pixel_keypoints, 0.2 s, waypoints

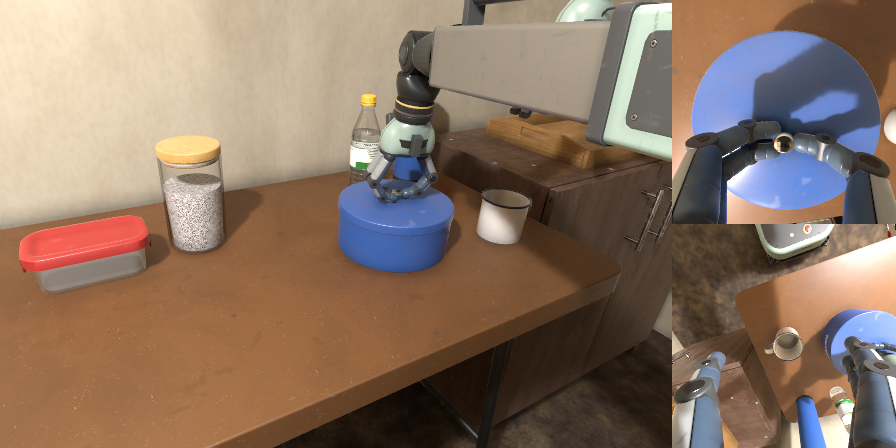R 349 -182 698, -4 89 46, -96 9 -25, 126, tips 0 -75 146, 12 74 147, -12 74 147. L 104 -44 793, -10 83 55, 97 -4 23, 10, tips 0 17 129, 12 -11 130, -12 -10 130. Camera 412, 4 -89 -46

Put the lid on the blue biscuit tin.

R747194499763320500684323499 L571365500573461504544462496t500512501i500486499m500484500
